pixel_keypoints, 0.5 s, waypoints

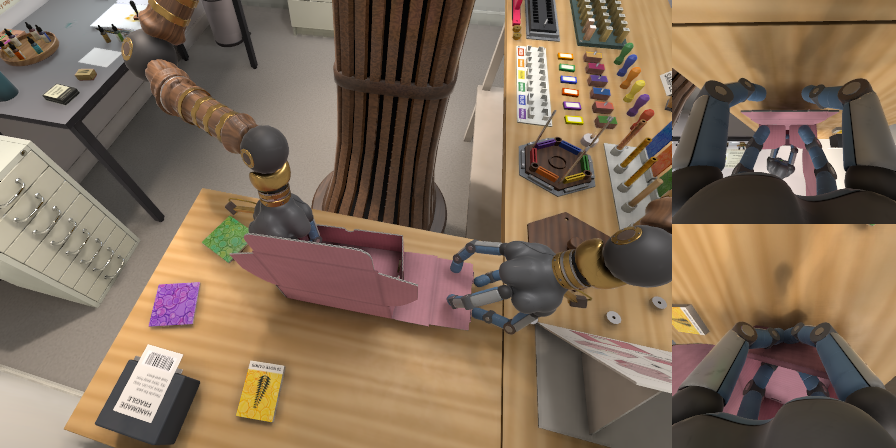R -101 91 768, 8 78 62, 88 -35 33, 9, tips 0 -10 175, 9 0 173, -5 19 169, -14 8 172. L 266 131 684, -51 31 80, 39 91 -11, 75, tips 0 47 179, 47 0 179, 0 -47 179, -47 0 179. Base. Camera 728, -5 -53 -85

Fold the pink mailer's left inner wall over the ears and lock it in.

R452499496451562501459557498t500524481i470497476m505482488r529492477 L675569509628621503608555502t500500501i500500500m500500500r500500500 B500500500
